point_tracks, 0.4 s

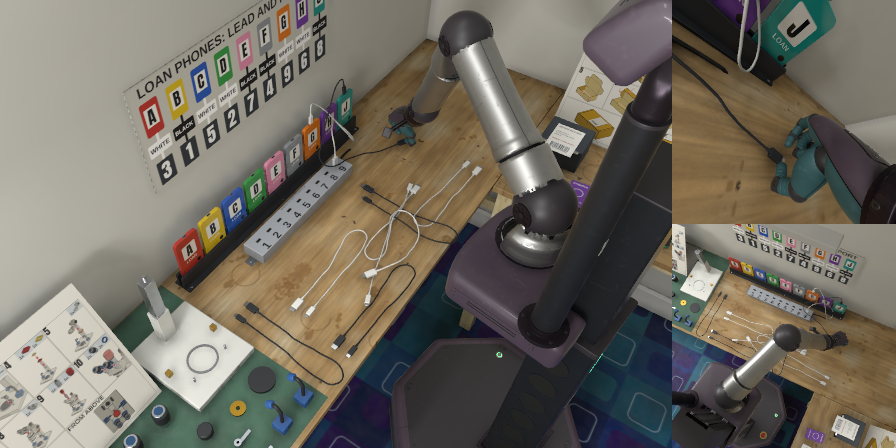R 194 -244 1722, 22 53 82, -51 -65 56, 14, tips 17 27 106, 17 67 108, 7 44 74, -10 40 66, -21 39 60. Base. Camera 1168, 0 -65 -76
0: (397.3, 108.7, 1.624)
1: (406.4, 140.9, 1.713)
2: (399.6, 134.1, 1.731)
3: (0.017, 0.027, 0.106)
4: (0.017, 0.067, 0.108)
5: (0.007, 0.044, 0.074)
6: (-0.010, 0.040, 0.066)
7: (-0.021, 0.039, 0.060)
base: (0.000, 0.000, 0.000)

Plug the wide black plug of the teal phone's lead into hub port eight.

0: (397.3, 113.7, 1.637)
1: (406.3, 145.3, 1.726)
2: (399.5, 138.5, 1.745)
3: (0.017, 0.027, 0.107)
7: (-0.021, 0.039, 0.059)
